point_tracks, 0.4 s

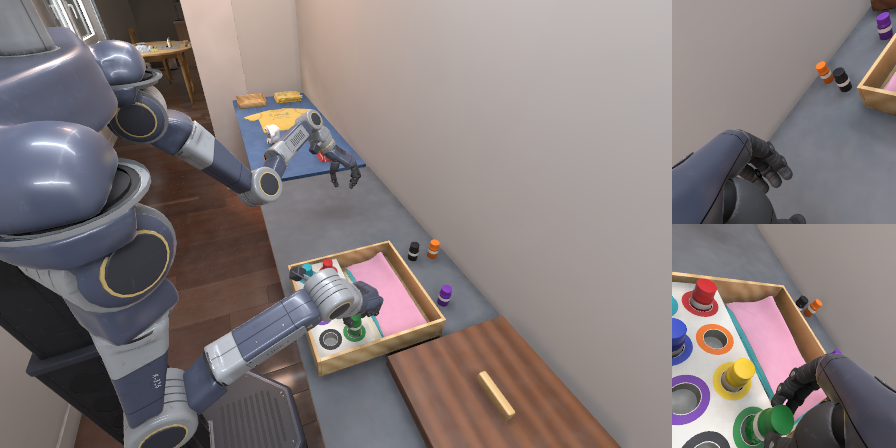R 46 217 732, 1 78 62, 60 -51 62, 22, tips 15 27 124, 24 64 125, 6 64 125, -10 42 56, -22 41 51. L 28 -140 1088, 0 78 62, -100 -4 5, 36, tips 15 -22 124, 21 -72 125, 4 -72 125, -13 -72 122, -27 -74 109. Base. Camera 750, -1 -78 -63
0: (356.0, 281.7, 0.657)
1: (349.4, 321.9, 0.719)
2: (359.3, 309.6, 0.745)
3: (0.015, 0.027, 0.124)
4: (0.024, 0.064, 0.125)
5: (0.006, 0.064, 0.125)
6: (-0.010, 0.042, 0.056)
7: (-0.022, 0.041, 0.051)
10: (343.4, 151.1, 1.013)
11: (335.0, 182.7, 1.090)
12: (350.9, 183.2, 1.087)
13: (0.015, -0.022, 0.124)
14: (0.021, -0.072, 0.125)
15: (0.004, -0.072, 0.125)
16: (-0.013, -0.072, 0.122)
17: (-0.027, -0.074, 0.109)
base: (0.000, 0.000, 0.000)

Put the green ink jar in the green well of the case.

0: (355.7, 283.9, 0.661)
1: (350.9, 321.5, 0.727)
2: (357.2, 313.6, 0.744)
3: (0.016, 0.040, 0.121)
4: (0.023, 0.058, 0.123)
5: (0.006, 0.058, 0.123)
6: (-0.011, 0.042, 0.057)
7: (-0.021, 0.041, 0.051)
10: (343.4, 151.1, 1.013)
11: (334.9, 182.7, 1.090)
12: (351.0, 183.2, 1.087)
